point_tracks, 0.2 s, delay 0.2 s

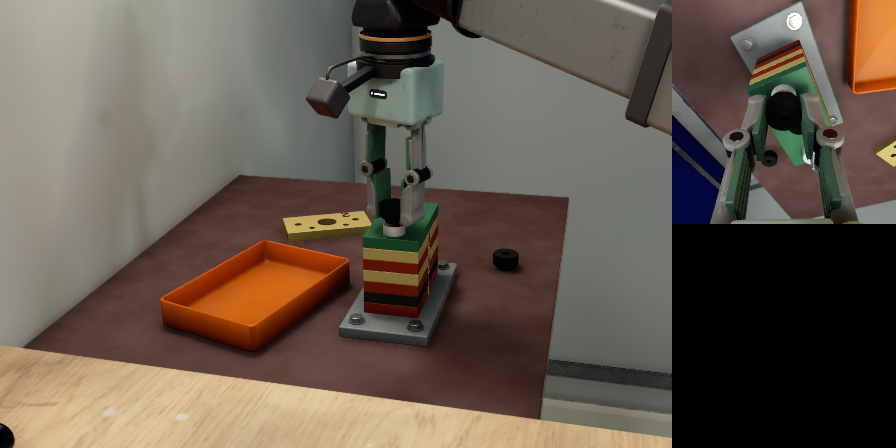R 56 -19 811, 3 93 37, -78 -21 59, 25. Base. Camera 399, -3 -93 -36
0: (394.4, 75.7, 0.767)
1: (414.3, 207.1, 0.798)
2: (375.4, 197.7, 0.825)
base: (0.000, 0.000, 0.000)

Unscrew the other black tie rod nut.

0: (394.1, 76.7, 0.763)
1: (412.8, 200.7, 0.815)
2: (375.3, 207.4, 0.800)
